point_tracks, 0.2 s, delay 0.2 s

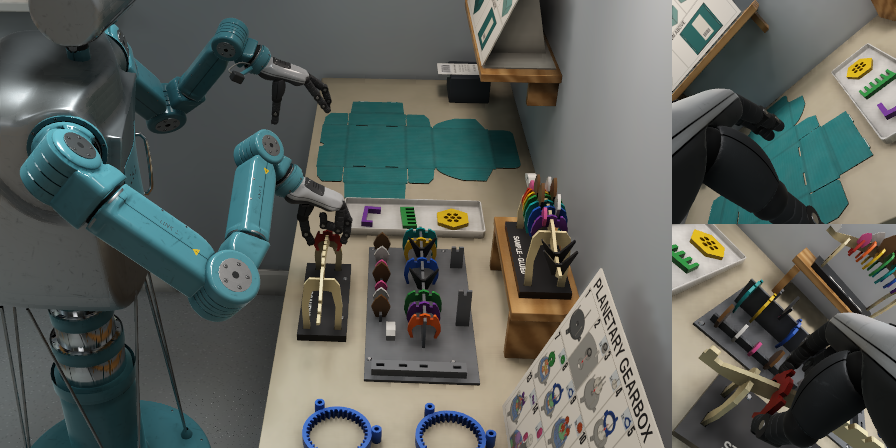R -16 27 1639, 8 84 53, 100 -4 -9, 30, tips 15 16 124, 15 77 125, 6 45 63. L -78 -243 1905, 21 81 55, -97 23 2, 96, tips 15 12 123, 21 -106 124, 4 -106 125. Base. Camera 1013, 0 -84 -54
0: (320.9, 182.2, 1.575)
1: (313.2, 237.9, 1.642)
2: (339.7, 236.9, 1.637)
3: (0.015, 0.016, 0.124)
4: (0.015, 0.077, 0.125)
5: (0.006, 0.045, 0.063)
10: (286.7, 62.1, 1.839)
11: (274.0, 118.3, 1.906)
12: (325.4, 105.9, 1.904)
13: (0.015, 0.012, 0.123)
14: (0.021, -0.106, 0.124)
15: (0.004, -0.106, 0.125)
base: (0.000, 0.000, 0.000)

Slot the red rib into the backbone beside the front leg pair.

0: (320.9, 185.3, 1.579)
1: (317.1, 240.6, 1.644)
2: (335.8, 239.9, 1.641)
3: (0.016, 0.026, 0.123)
4: (0.016, 0.068, 0.124)
10: (286.7, 62.1, 1.839)
11: (274.0, 118.2, 1.906)
12: (325.4, 105.9, 1.904)
